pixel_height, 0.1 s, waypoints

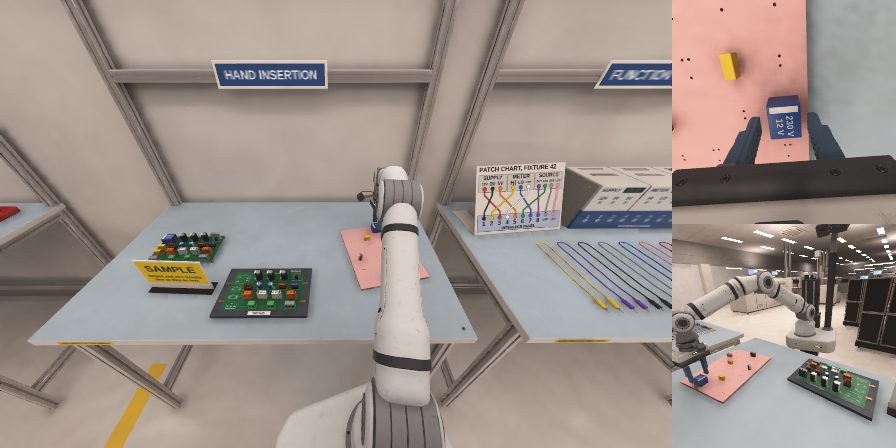R 184 607 787, 0 100 0, -21 0 98, 50. Base. Head -17 38. Camera 658, 0 61 79, 100 0 0

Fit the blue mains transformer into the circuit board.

R376225035501501501500 B501500499 E501500
